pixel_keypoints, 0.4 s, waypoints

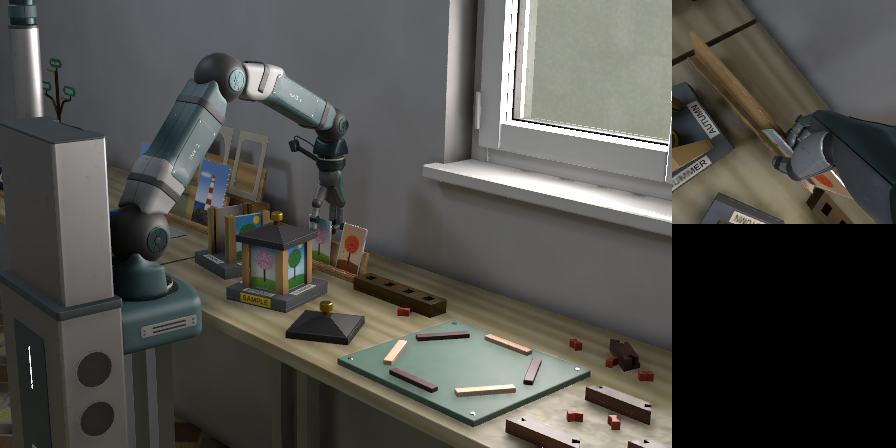R -46 9 2279, -42 88 -21, 55 43 72, 8, tips 16 45 122, 23 67 97, 5 70 104. Base. Camera 710, 1 -96 -26

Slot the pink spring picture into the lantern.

R501435500476501501481507499t503512495i500500500m500500500 B500500500
